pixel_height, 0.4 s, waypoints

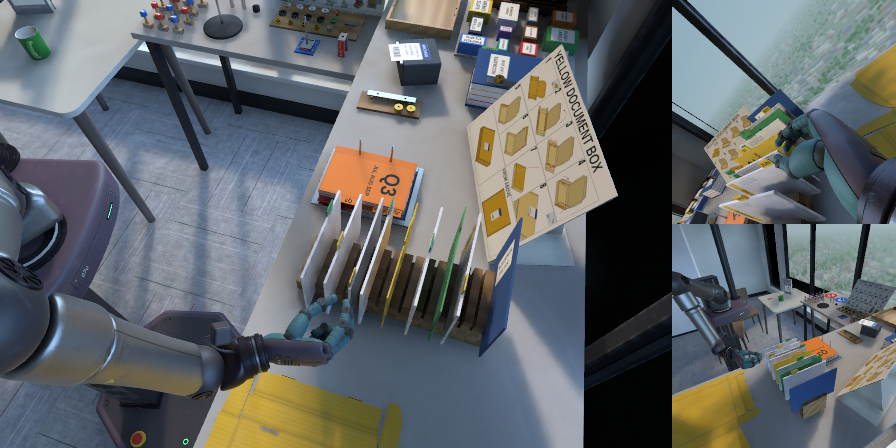R -9 683 278, 55 13 83, 83 0 -55, 10, tips 15 35 124, 24 59 125, 6 59 125, -10 40 66, -21 39 59. Base. Camera 882, -1 84 54, 100 2 0

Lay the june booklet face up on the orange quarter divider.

R340308158498500499499t500500500m500500499r500500500l500500500 B500500500
